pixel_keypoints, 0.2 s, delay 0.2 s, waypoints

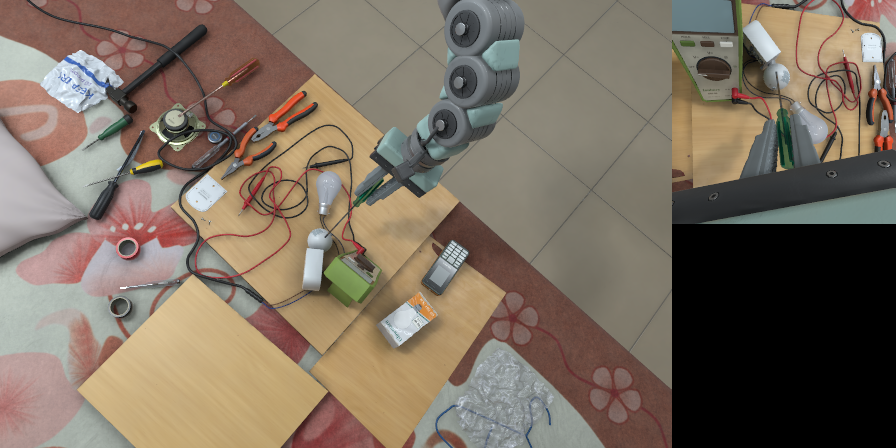R 58 -56 930, -50 37 78, -77 -60 -21, 17. Base. Camera 1013, 11 -33 -94

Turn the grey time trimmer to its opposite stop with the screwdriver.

R536421441511472454500465456 B500500500
